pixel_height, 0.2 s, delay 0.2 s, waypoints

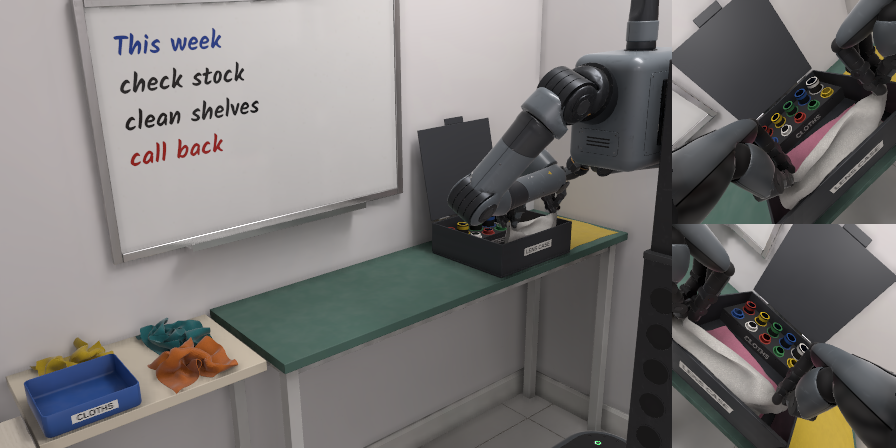R 615 593 1909, 0 100 -1, -67 0 74, 0, tips 12 50 119, 23 39 120, 6 57 129, -13 48 121. L 468 594 1803, 1 100 0, 47 0 -88, 0, tips 15 -38 123, 24 -48 124, 6 -51 125, -13 -48 121. Base. Camera 740, -1 30 95, 100 5 0

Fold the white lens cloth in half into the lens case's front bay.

R546214122502499500501t510524487i499488492m500481489r500500500 L505227122500500500501t507466482i498522488m500512493r500500500 B500500500
